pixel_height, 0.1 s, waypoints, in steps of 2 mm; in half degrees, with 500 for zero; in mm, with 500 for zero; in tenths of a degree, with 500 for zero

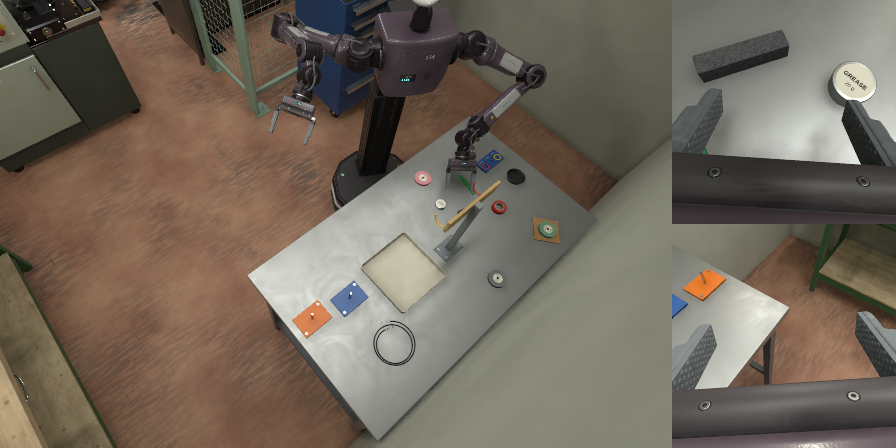R -101 1090 901, -30 50 -81, -95 -15 26, 110. L 618 1465 960, 0 67 -74, -100 0 0, 94. Base. Camera 2352, 5 89 46, 100 -5 0

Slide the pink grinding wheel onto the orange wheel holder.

R288134632500500500500 L452182444500497500500 B500501500
